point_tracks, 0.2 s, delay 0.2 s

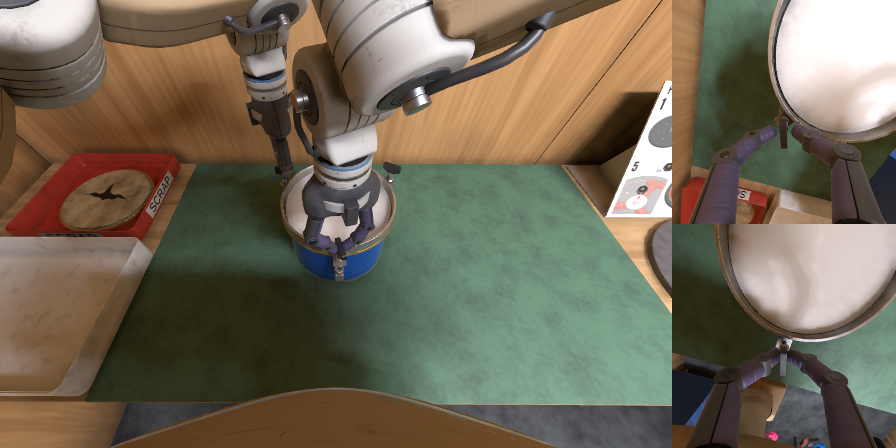R 6 31 401, 0 59 80, 96 -22 17, 4, tips 0 -11 146, 0 10 147. L -101 -110 513, -1 59 81, 36 75 -55, 16, tips 0 17 146, 0 -16 146. Base. Head 0 53. Camera 527, 0 -59 -80
0: (340.7, 188.3, 0.304)
1: (331.4, 245.6, 0.399)
2: (346.6, 241.9, 0.403)
3: (0.000, -0.011, 0.146)
4: (0.000, 0.010, 0.147)
10: (270.9, 107.8, 0.416)
11: (285.1, 172.1, 0.503)
12: (280.4, 160.2, 0.523)
13: (0.000, 0.017, 0.146)
14: (0.000, -0.016, 0.146)
base: (0.000, 0.000, 0.000)
head: (0.002, 0.930)

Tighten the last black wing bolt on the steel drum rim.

0: (340.5, 189.6, 0.304)
1: (332.6, 246.4, 0.399)
2: (345.2, 243.3, 0.402)
3: (0.000, -0.007, 0.145)
4: (0.000, 0.002, 0.144)
10: (270.9, 107.6, 0.417)
11: (285.0, 171.9, 0.504)
12: (280.3, 160.1, 0.523)
head: (0.004, 0.930)
